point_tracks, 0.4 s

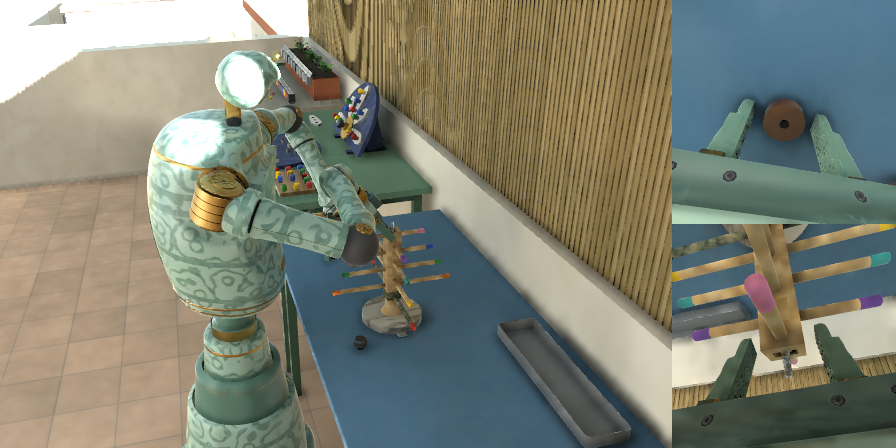R 136 20 1739, 64 62 45, -24 -40 89, 59. L -9 99 2188, 2 89 45, 52 -39 76, 58. Base. Camera 1058, -3 -90 -44
0: (357.6, 202.2, 1.685)
1: (390.4, 236.7, 1.704)
2: (381.3, 224.6, 1.774)
10: (331.5, 220.6, 2.134)
11: (338.2, 247.6, 2.217)
12: (326.1, 257.4, 2.158)
base: (0.000, 0.000, 0.000)

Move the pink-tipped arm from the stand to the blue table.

0: (359.6, 204.2, 1.688)
1: (392.3, 238.4, 1.708)
2: (383.1, 226.2, 1.778)
10: (331.4, 220.7, 2.133)
11: (338.1, 247.6, 2.217)
12: (326.0, 257.5, 2.158)
